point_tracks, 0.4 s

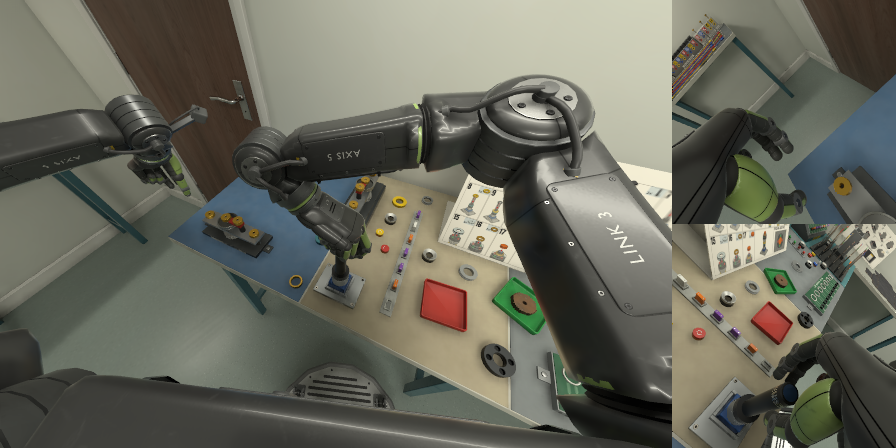R 10 45 441, 0 64 77, 97 19 -16, 34, tips 15 23 124, 24 71 126, 6 72 125, -10 40 65, -22 39 59. L -388 -93 555, -1 64 77, 81 46 -37, 41, tips 15 -19 124, 24 -74 125, 6 -75 125, -10 -40 66, -22 -39 60. Base. Head 6 50. Camera 544, 0 -64 -77
0: (341.6, 203.0, 0.349)
1: (327.1, 243.1, 0.446)
2: (353.6, 248.8, 0.437)
3: (0.015, 0.023, 0.124)
4: (0.024, 0.071, 0.126)
5: (0.006, 0.072, 0.125)
6: (-0.010, 0.040, 0.065)
7: (-0.022, 0.039, 0.059)
10: (147.3, 140.8, 0.462)
11: (185.1, 190.4, 0.543)
12: (171.7, 180.7, 0.566)
13: (0.015, -0.019, 0.124)
14: (0.024, -0.074, 0.125)
15: (0.006, -0.075, 0.125)
16: (-0.010, -0.040, 0.066)
17: (-0.022, -0.039, 0.060)
base: (0.000, 0.000, 0.000)
head: (0.101, 0.880)

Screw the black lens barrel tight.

0: (340.8, 203.8, 0.349)
1: (327.9, 253.1, 0.432)
2: (351.3, 240.9, 0.450)
3: (0.015, 0.022, 0.125)
6: (-0.010, 0.040, 0.066)
7: (-0.021, 0.039, 0.059)
10: (147.4, 140.7, 0.462)
11: (185.1, 190.3, 0.543)
12: (171.7, 180.6, 0.566)
14: (0.024, -0.075, 0.125)
15: (0.006, -0.076, 0.126)
17: (-0.021, -0.040, 0.059)
